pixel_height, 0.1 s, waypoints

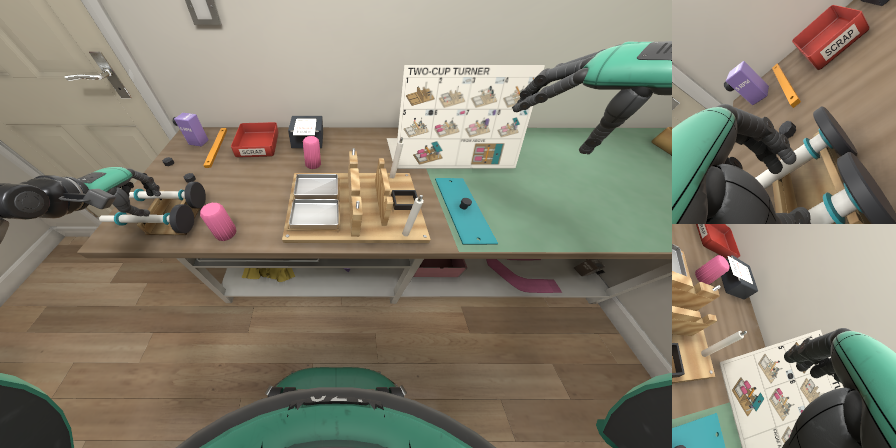R 348 181 347, 6 91 41, -69 -26 67, 96, tips 15 -12 123, 21 106 124, 4 106 125, -13 107 122, -28 104 102. L -447 385 373, 0 96 27, -1 27 -96, 38, tips 15 -21 124, 23 -73 125, 6 -73 125, -10 -40 66, -21 -39 60. Base. Head 0 46. Camera 494, 0 78 62, 100 0 0

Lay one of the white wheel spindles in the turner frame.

R553123313501500500500t500500500r500500500 L145205093499500500499t500500500i500501500m500500500r500500500l500500499 B500500500 E503497
